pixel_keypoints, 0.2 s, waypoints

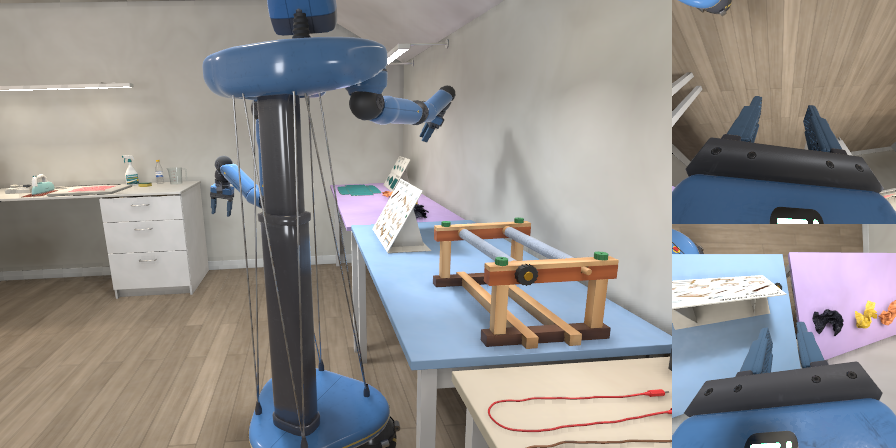R 424 -417 2057, -34 76 55, -7 -60 80, 36. L -520 -54 1943, -14 92 35, -99 -17 4, 60. Base. Camera 1371, -3 -97 -23

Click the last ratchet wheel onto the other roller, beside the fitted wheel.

R598336500 L387443500 B529512512
